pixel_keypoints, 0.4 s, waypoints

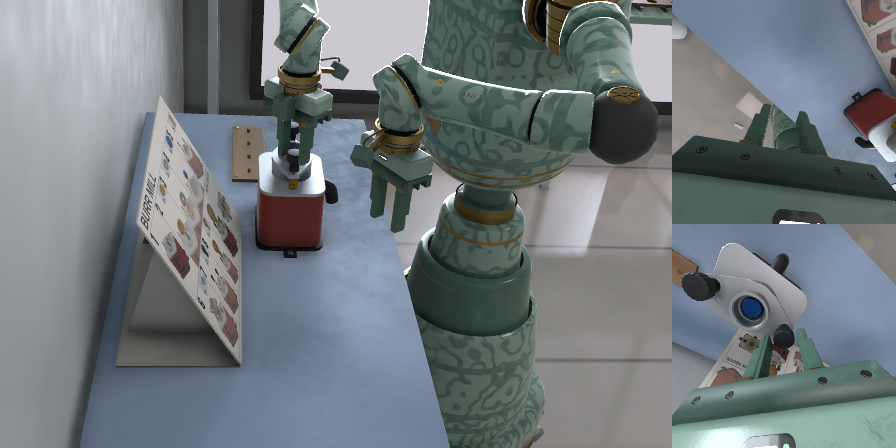R -71 -121 1498, -9 84 54, 79 39 -48, 34. L 77 -12 1320, -8 84 54, -61 -47 64, 37. Base. Camera 1677, 8 -84 -54

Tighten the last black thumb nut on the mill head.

R462295500458385502458400498 B500500500
